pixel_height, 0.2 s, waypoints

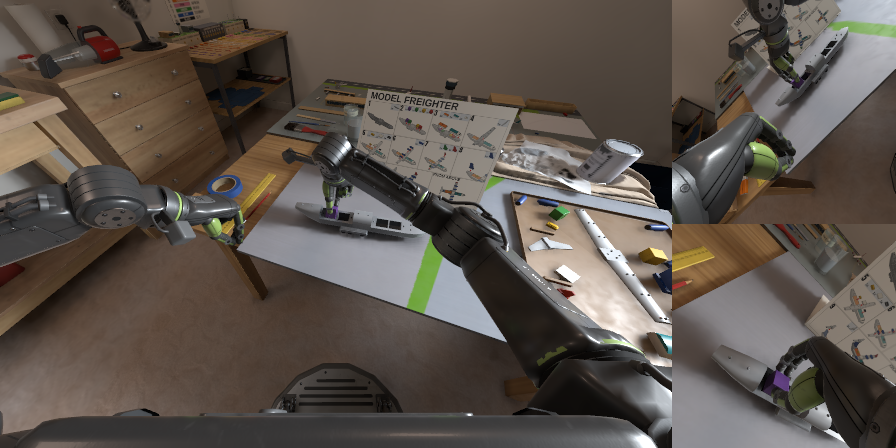R -11 461 465, -7 98 -19, 22 20 95, 24, tips 15 27 124, 23 66 126, 6 66 125, -10 42 56, -22 41 51. L -221 392 295, 1 100 0, -54 1 -84, 0, tips 15 -41 124, 24 -49 125, 6 -50 125, -10 -41 61, -21 -40 55. Base. Head 0 49. Camera 534, 0 76 65, 100 0 0

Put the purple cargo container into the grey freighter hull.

R331205073506500499486t501510498i499494499m501496499r500500500l500500500 Lt500496499i499502499m500502499r500500500l500501500 B500500500
